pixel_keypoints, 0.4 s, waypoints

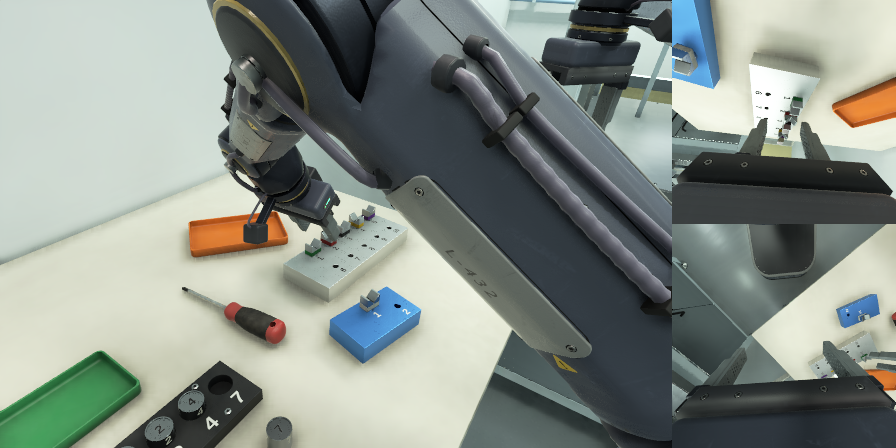R 308 -119 563, -4 86 50, -93 15 -34, 110. L -29 6 675, 29 47 83, -85 -27 45, 47. Camera 444, 4 -86 -50

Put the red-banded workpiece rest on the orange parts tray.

R756225499 L459456584475496573505515570
